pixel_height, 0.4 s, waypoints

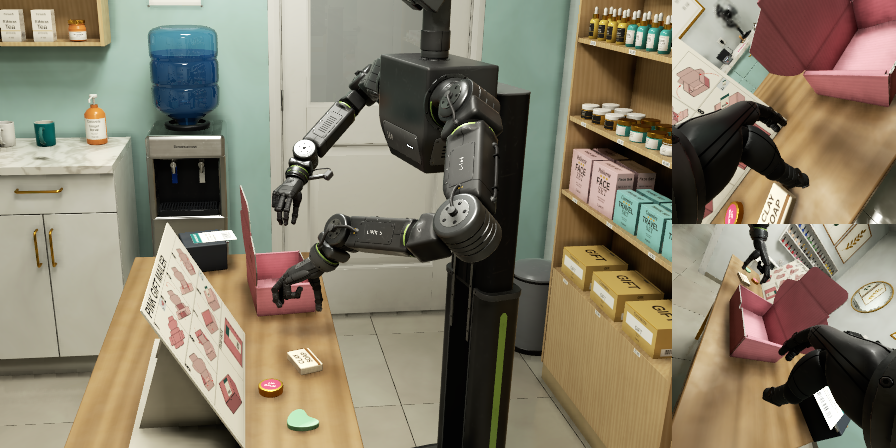R -119 645 1923, -9 96 -25, -37 -26 -89, 49, tips 13 8 105, 20 70 105, 6 70 105, -8 33 56, -18 33 50. L -70 683 1480, -2 100 2, 98 3 -21, 71, tips 12 2 105, 20 -81 105, 5 -81 105, -8 -34 55, -18 -32 50. Base. Camera 768, 0 32 95, 100 -1 0

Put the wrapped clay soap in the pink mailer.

R288220123500500500499t500500500i500500500m500500500r500500500l500500500 L303325072499444498500t500500500m500500500r500500500l500500500 B500500500
